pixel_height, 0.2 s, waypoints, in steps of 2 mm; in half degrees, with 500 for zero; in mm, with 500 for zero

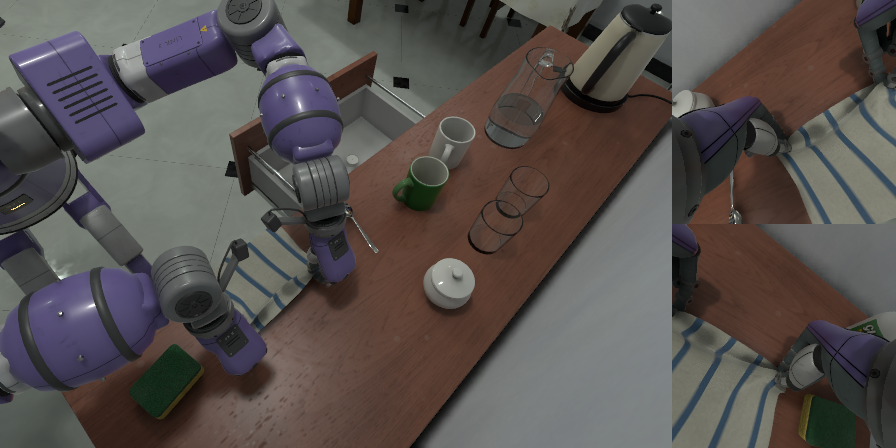R -103 670 176, -22 94 27, 67 35 -66, 0, tips 15 36 125, 17 50 125, 6 45 63, -10 43 55. L 13 666 308, -30 92 26, -63 -39 67, 0, tips 16 -48 124, 16 -64 125, 6 -45 63, -10 -44 56. Camera 1545, 7 85 52, 100 -8 0

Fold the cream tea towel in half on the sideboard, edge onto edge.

R252354435497500496500t501513496i503485494m500500500r500500500 L324281437497499497500t501490496i502511497m500500500r500500500
